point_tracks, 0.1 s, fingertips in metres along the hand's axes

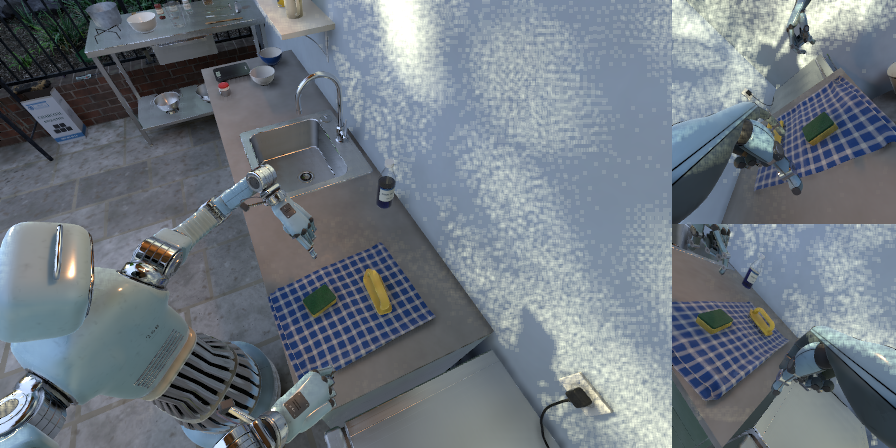R -44 385 709, 4 59 80, 73 -56 38, 9, tips 17 65 127, 17 112 127, 6 69 82, -9 63 72, -21 61 62. L -106 67 978, 11 57 82, -67 -57 48, 55, tips 16 -34 127, 16 -143 127, 7 -69 81, -10 -63 72, -21 -60 63. Camera 1885, -3 -60 -80
0: (310.5, 379.4, 0.613)
1: (311.2, 393.8, 0.704)
2: (320.7, 384.1, 0.715)
3 thumb: (0.017, 0.065, 0.127)
4 index: (0.017, 0.112, 0.127)
5 middle: (0.006, 0.069, 0.082)
6 ring: (-0.009, 0.063, 0.072)
7 little: (-0.021, 0.061, 0.062)
10: (293.6, 222.7, 0.880)
11: (294.8, 237.0, 0.997)
12: (309.3, 251.2, 0.960)
13 thumb: (0.016, -0.034, 0.127)
14 index: (0.016, -0.143, 0.127)
15 middle: (0.007, -0.069, 0.081)
16 ring: (-0.010, -0.063, 0.072)
17 little: (-0.021, -0.060, 0.063)

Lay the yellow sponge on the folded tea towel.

0: (310.5, 379.3, 0.613)
1: (311.2, 393.8, 0.704)
2: (320.7, 384.1, 0.715)
3 thumb: (0.017, 0.065, 0.126)
4 index: (0.016, 0.112, 0.127)
5 middle: (0.007, 0.069, 0.082)
6 ring: (-0.009, 0.063, 0.071)
7 little: (-0.020, 0.061, 0.063)
10: (288.5, 206.0, 0.901)
11: (289.6, 222.6, 1.016)
12: (304.6, 235.1, 0.981)
15 middle: (0.007, -0.069, 0.082)
17 little: (-0.020, -0.060, 0.063)
